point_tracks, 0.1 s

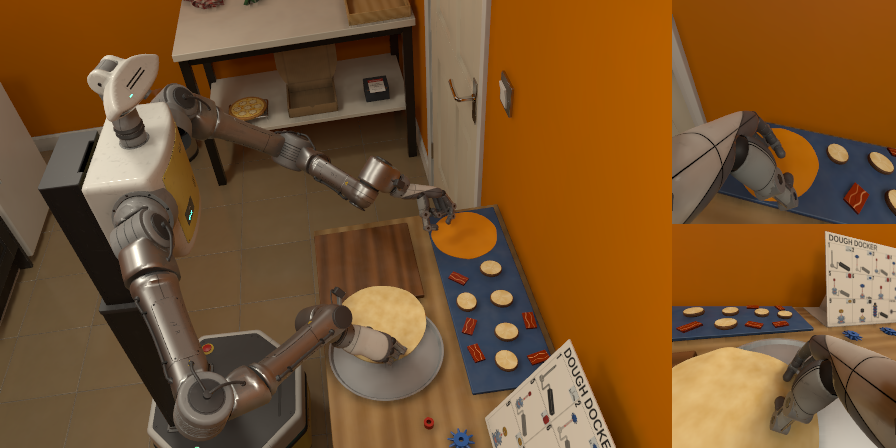R 126 297 1567, 34 32 88, 87 25 -43, 14, tips 16 29 122, 18 71 124, 7 47 80, -11 44 71. L 288 6 1743, 40 91 10, -85 41 -32, 13, tips 16 -29 122, 18 -70 123, 7 -47 80, -11 -44 71. Base. Camera 1330, -12 -71 -70
0: (372.5, 337.5, 1.461)
1: (380.8, 343.5, 1.574)
2: (393.3, 348.1, 1.559)
3: (0.016, 0.029, 0.122)
4: (0.018, 0.071, 0.124)
5: (0.007, 0.047, 0.080)
6: (-0.011, 0.044, 0.071)
10: (424.7, 184.3, 1.731)
11: (437.1, 227.7, 1.737)
12: (446.9, 222.6, 1.748)
13: (0.016, -0.029, 0.122)
14: (0.018, -0.070, 0.123)
15: (0.007, -0.047, 0.080)
16: (-0.011, -0.044, 0.071)
base: (0.000, 0.000, 0.000)

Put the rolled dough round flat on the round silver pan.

0: (374.0, 350.7, 1.437)
1: (382.2, 355.9, 1.550)
2: (395.2, 360.7, 1.535)
3: (0.016, 0.029, 0.123)
4: (0.017, 0.071, 0.124)
5: (0.006, 0.047, 0.080)
10: (444.0, 171.8, 1.752)
11: (455.7, 214.7, 1.762)
12: (465.3, 209.7, 1.772)
13: (0.016, -0.030, 0.123)
14: (0.018, -0.071, 0.124)
15: (0.006, -0.047, 0.080)
16: (-0.011, -0.044, 0.072)
